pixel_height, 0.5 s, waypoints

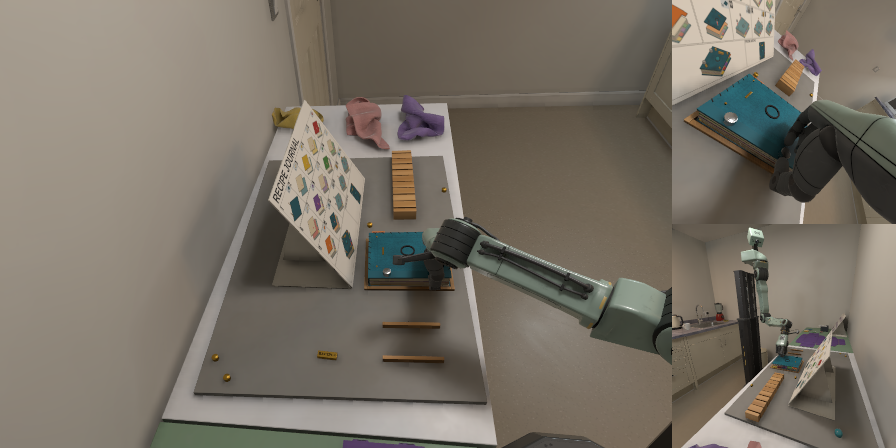R 155 772 667, 1 100 3, 10 -3 99, 13, tips 22 34 128, 23 80 131, 8 52 89, -13 49 79. Base. Camera 817, -6 67 74, 100 8 0

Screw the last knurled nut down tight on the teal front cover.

R432272045500438501499t500500500i500499500m500500500r500500500 B500500500
